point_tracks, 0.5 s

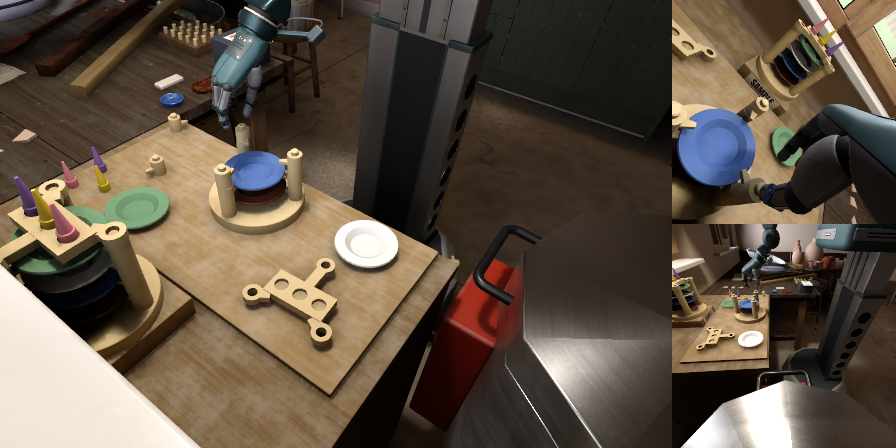R -171 -186 767, -16 64 75, -61 54 -58, 19, tips 15 23 124, 15 71 125, 6 43 73. Camera 1294, 5 -72 -70
0: (235.3, 50.6, 0.677)
1: (244.4, 110.8, 0.778)
2: (227.5, 119.8, 0.756)
3: (0.015, 0.023, 0.124)
4: (0.015, 0.071, 0.125)
5: (0.006, 0.043, 0.073)

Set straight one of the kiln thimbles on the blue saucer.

0: (196.7, 55.4, 0.625)
1: (224.7, 129.4, 0.709)
2: (201.4, 136.6, 0.691)
5: (0.007, 0.043, 0.074)
